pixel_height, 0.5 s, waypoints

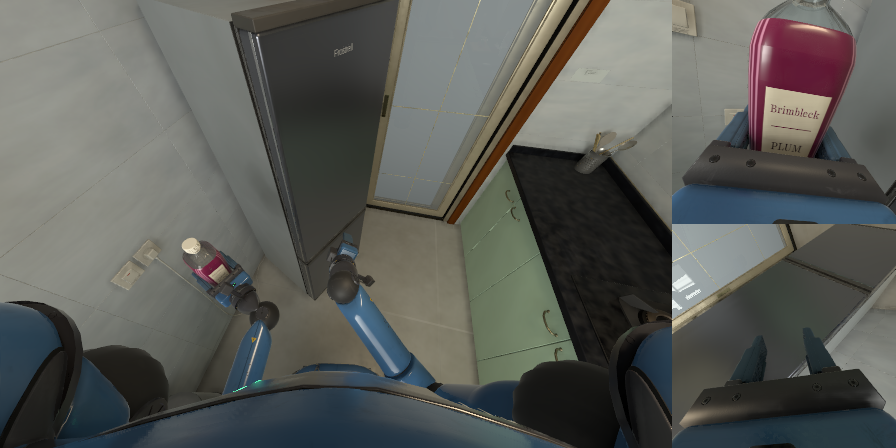R 24 624 390, 3 53 85, -39 79 -47, 52. L -363 592 296, -80 -10 60, 60 1 80, 73. Base. Head 2 53. Camera 914, 0 80 60, 100 0 0

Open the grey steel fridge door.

R343244291500500500500 L210265324500500500497 B496531556
